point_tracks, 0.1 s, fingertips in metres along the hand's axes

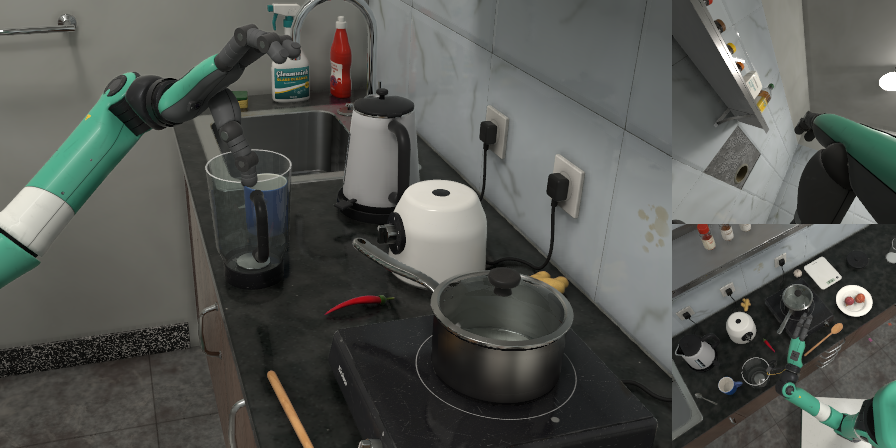R -75 -121 990, 71 62 -34, 29 -69 -66, 119, tips 21 -44 130, 30 160 130, 6 160 132. Camera 1544, 0 -89 -45
0: (211.9, 72.2, 1.031)
1: (262.4, 166.8, 1.036)
2: (289.1, 80.6, 0.944)
3 thumb: (0.021, -0.044, 0.130)
4 index: (0.030, 0.160, 0.130)
5 middle: (0.006, 0.160, 0.132)

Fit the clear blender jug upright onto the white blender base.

0: (197.5, 73.2, 1.061)
1: (243.5, 165.7, 1.056)
2: (276.6, 75.4, 0.980)
5 middle: (0.006, 0.160, 0.131)
